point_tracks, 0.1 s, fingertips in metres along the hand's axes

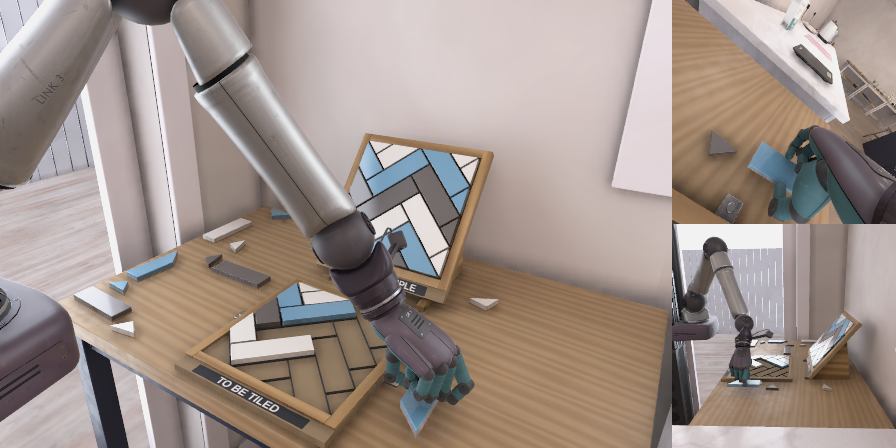R 115 224 669, 1 92 40, 85 20 -48, 21, tips 16 21 107, 17 70 108, 7 44 66, -9 40 58, -21 39 53. Base. Camera 501, 0 -92 -40
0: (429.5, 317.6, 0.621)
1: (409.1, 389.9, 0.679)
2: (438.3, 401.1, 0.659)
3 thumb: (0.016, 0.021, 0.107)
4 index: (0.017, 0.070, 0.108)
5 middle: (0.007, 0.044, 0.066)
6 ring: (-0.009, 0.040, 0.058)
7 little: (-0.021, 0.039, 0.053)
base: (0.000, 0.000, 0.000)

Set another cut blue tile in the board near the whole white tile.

0: (399.6, 300.0, 0.624)
1: (386.3, 376.2, 0.677)
2: (405.4, 380.9, 0.668)
3 thumb: (0.017, 0.029, 0.104)
4 index: (0.018, 0.061, 0.105)
5 middle: (0.007, 0.044, 0.065)
6 ring: (-0.009, 0.041, 0.058)
7 little: (-0.021, 0.040, 0.052)
